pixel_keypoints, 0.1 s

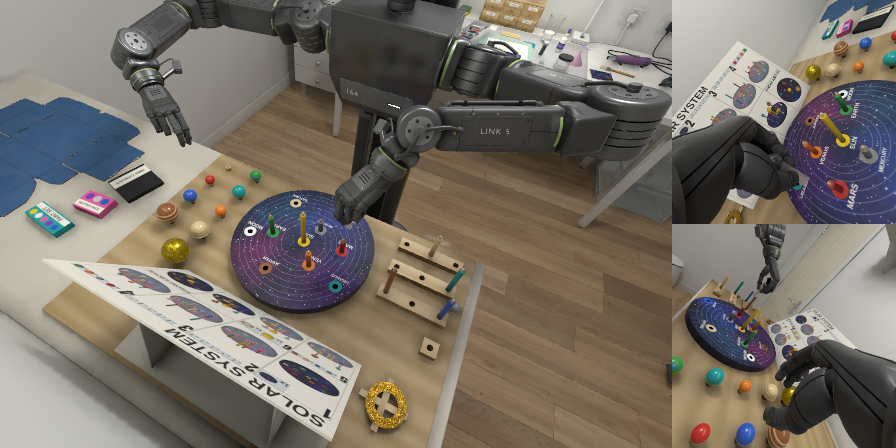R -350 -195 729, 13 79 59, 58 42 -70, 30, tips 13 18 104, 20 60 105, 5 61 105, -8 34 55, -18 33 50. L 26 -18 613, -7 62 78, 87 -35 35, 5, tips 13 -31 104, 17 -49 106, 3 -49 105, -8 -33 56, -18 -33 50. Base. Camera 1488, 6 -61 -79

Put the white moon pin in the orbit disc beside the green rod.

R323289500344368500349375500t500500500i501500501m500500500r500500500l500500501 L482394498484464496475469499t500496498i499502499m500505498r500500500l500500500 B500500500
